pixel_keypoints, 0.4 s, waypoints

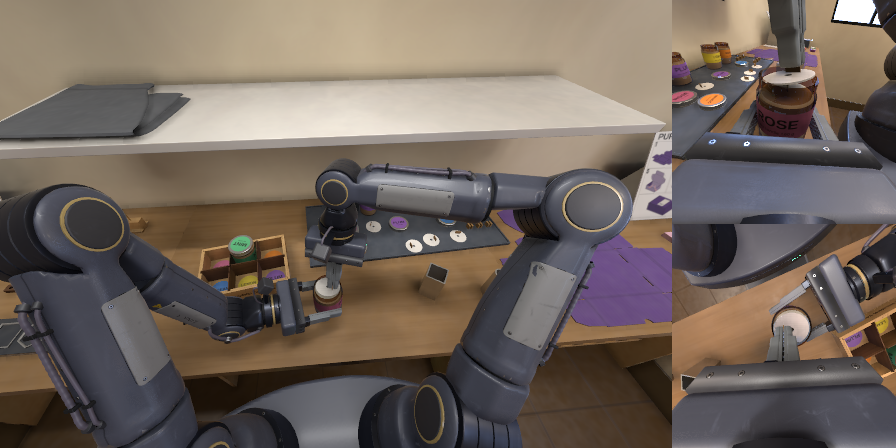R -6 122 517, -6 84 54, -98 -16 14, 0. L -10 172 569, 95 -10 30, 28 69 -66, 66. Base. Head -8 46. Camera 635, 0 -69 -73

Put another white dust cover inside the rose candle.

R498530491499590515493589513 L443624499499631505491587494 B500500500 E501500
